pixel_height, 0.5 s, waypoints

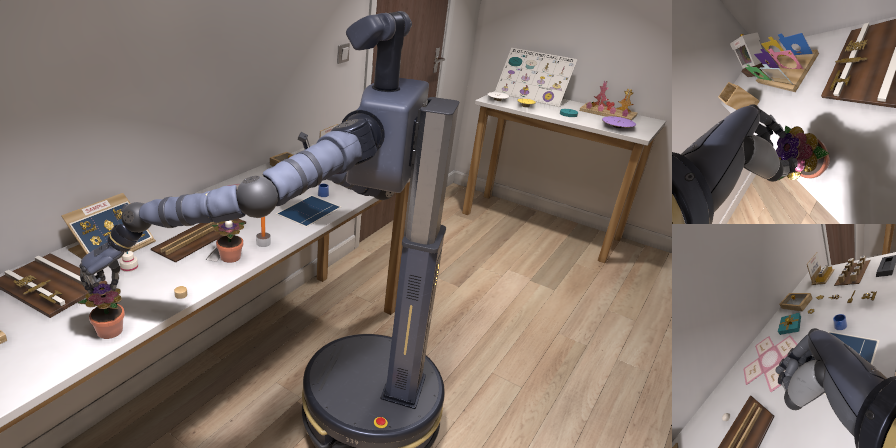R -159 814 1813, -85 49 20, 29 13 95, 0, tips 21 44 81, 17 48 125, 7 44 75, -10 40 66, -22 39 59. L -556 864 1175, -2 100 -1, 93 3 36, 22, tips 14 -21 124, 15 -71 125, 6 -45 63, -10 -43 56, -22 -42 51. Base. Camera 1005, 2 49 87, 100 -4 0

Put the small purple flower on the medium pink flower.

R279171192t500501500i500500500m500500500r500500500l500500500 L101290130500500500485t501479495i503521494m500500500r500500500l500500500 B500500500
